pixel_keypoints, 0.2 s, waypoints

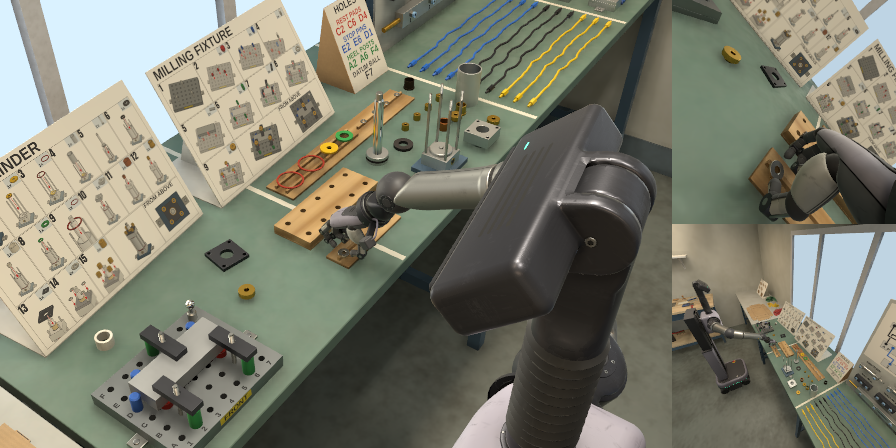R 15 52 1426, 0 76 65, -82 -37 44, 18, tips 14 18 90, 14 61 91, 5 37 62, -9 34 55. Base. Camera 1819, -1 -76 -65

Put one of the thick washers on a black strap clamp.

R507467501516548500497535502t500500500i500500500m500500499r500500500 B500500500
